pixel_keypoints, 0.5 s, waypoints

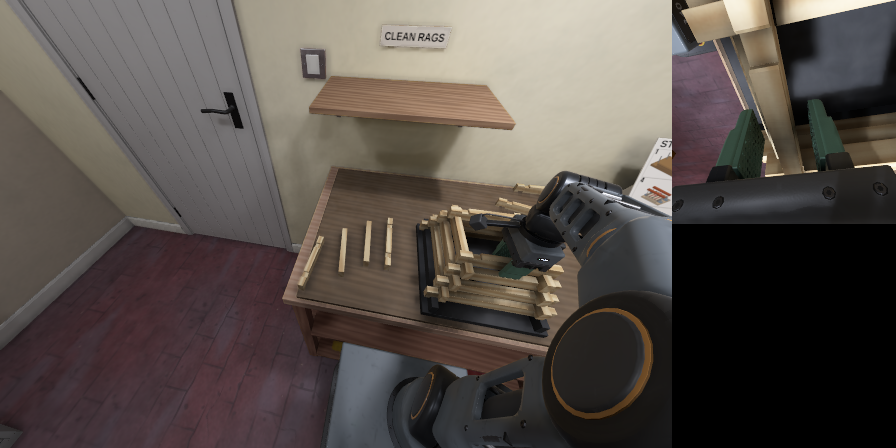R 377 86 492, 0 67 74, 20 -72 66, 41. Base. Camera 1398, 0 -67 -74

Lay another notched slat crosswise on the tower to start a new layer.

R734462371 B500500500
